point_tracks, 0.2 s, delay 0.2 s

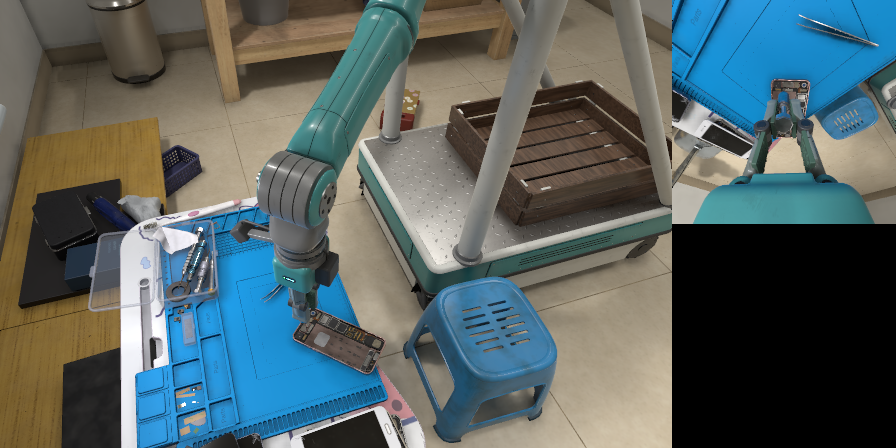R -46 122 702, -1 69 72, 41 -66 63, 14. Camera 673, 1 -69 -72
0: (300.7, 253.0, 0.615)
1: (299.1, 313.9, 0.691)
2: (309.3, 296.2, 0.713)

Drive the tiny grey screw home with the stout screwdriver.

0: (300.7, 253.4, 0.614)
1: (308.4, 311.6, 0.694)
2: (300.5, 299.3, 0.709)
